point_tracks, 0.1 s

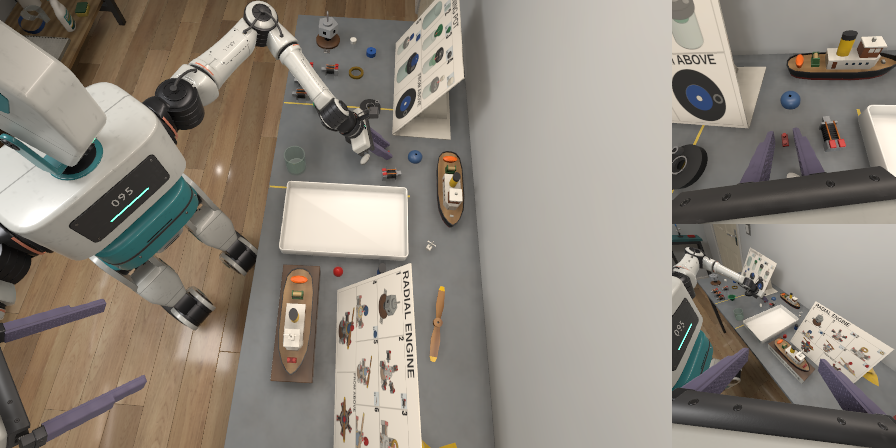R -326 178 542, 60 -16 78, 62 71 -33, 128. L 159 -234 1168, 63 22 74, 13 91 -39, 34. Base. Camera 1004, 1 -40 -92
0: (8.3, 385.0, 0.448)
1: (93.5, 304.4, 0.567)
2: (136.0, 386.9, 0.518)
10: (363.4, 133.9, 1.079)
11: (386.8, 156.3, 1.157)
12: (383.6, 142.2, 1.178)
base: (0.000, 0.000, 0.000)

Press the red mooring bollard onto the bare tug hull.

0: (8.3, 385.0, 0.448)
1: (93.4, 304.5, 0.567)
2: (135.9, 386.9, 0.518)
10: (363.9, 135.3, 1.085)
11: (387.1, 157.5, 1.164)
12: (384.0, 143.5, 1.185)
